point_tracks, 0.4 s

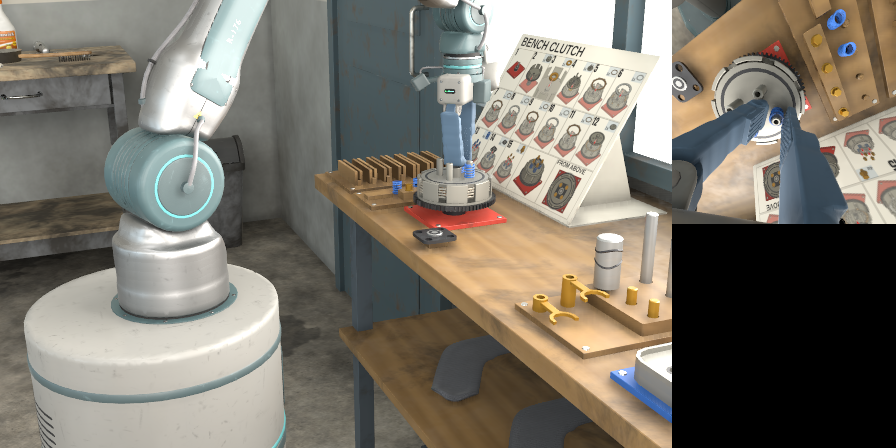R 214 -112 1443, 3 95 31, 45 -29 84, 21. Base. Camera 437, -3 -95 -31
0: (461.1, 87.4, 1.406)
1: (456.0, 160.4, 1.426)
2: (463.9, 155.1, 1.460)
base: (0.000, 0.000, 0.000)

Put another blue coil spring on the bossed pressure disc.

0: (461.2, 76.4, 1.403)
1: (456.2, 149.7, 1.422)
2: (463.7, 144.6, 1.457)
